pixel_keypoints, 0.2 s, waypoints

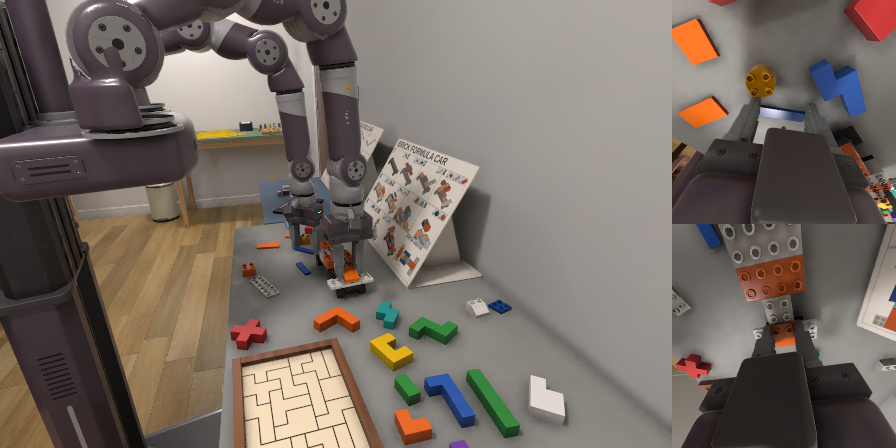R 26 97 812, 2 93 36, 95 -14 29, 30. L -81 62 1040, 3 93 36, 86 16 -49, 63. Base. Camera 447, -3 -93 -37

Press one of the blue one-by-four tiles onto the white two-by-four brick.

R509496503505574509514571498 L467470500481536502460528498 B500500500
